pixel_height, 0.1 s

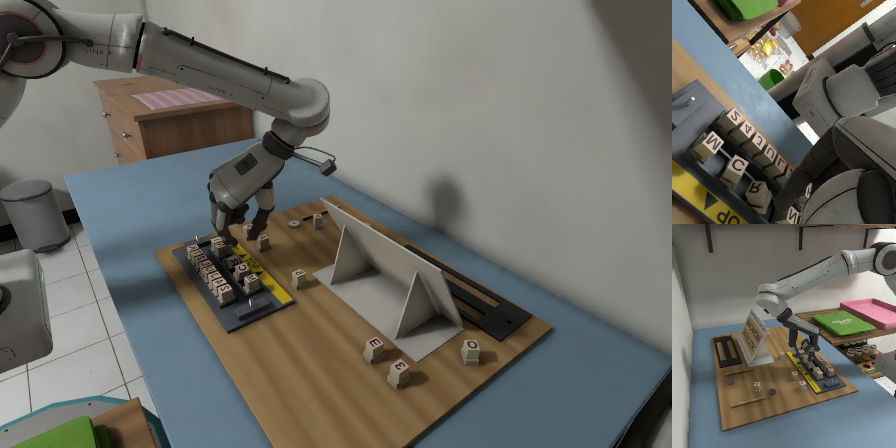R -190 431 706, -15 96 23, -82 1 -57, 10, tips 22 44 176, 22 89 177, 9 61 103, -14 57 92, -30 56 83. Base. Camera 511, 0 49 87, 100 0 0

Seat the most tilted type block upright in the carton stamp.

R233244077512498510505t500496500i499502501m500500502r500500502l500499502 B500500500
